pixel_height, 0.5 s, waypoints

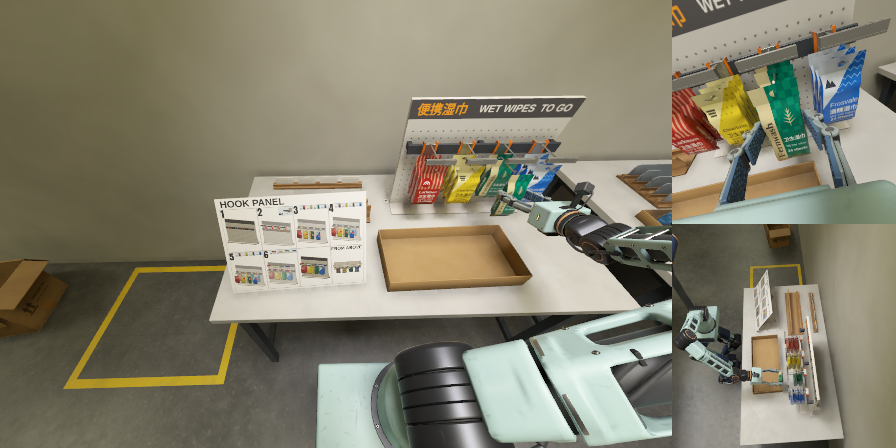R 549 497 554, -2 37 93, 100 -1 3, 67. Base. Camera 716, 0 75 66, 100 0 0

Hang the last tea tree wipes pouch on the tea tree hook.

R513194215502501502499
